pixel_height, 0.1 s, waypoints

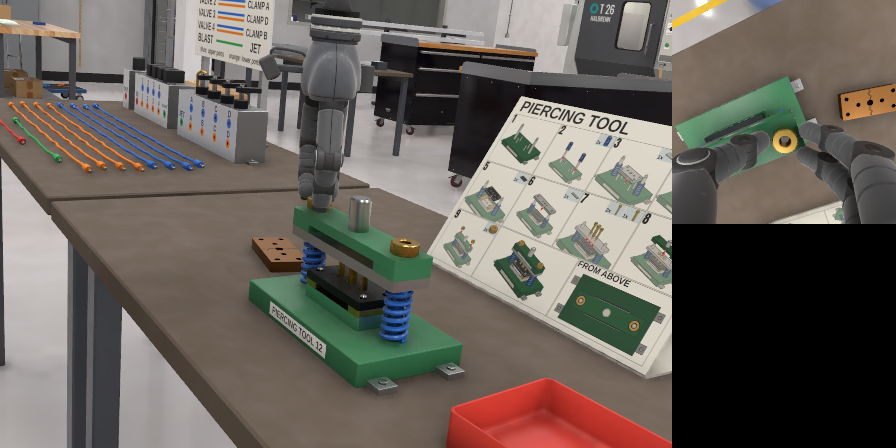R 2 206 902, 0 100 0, -9 0 100, 31, tips 0 -27 177, 15 26 178, -15 26 178. Base. Camera 360, 3 27 96, 99 -10 0

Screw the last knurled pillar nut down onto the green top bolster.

R319187153500470500500t500500500i500500500m500500500 B500500500
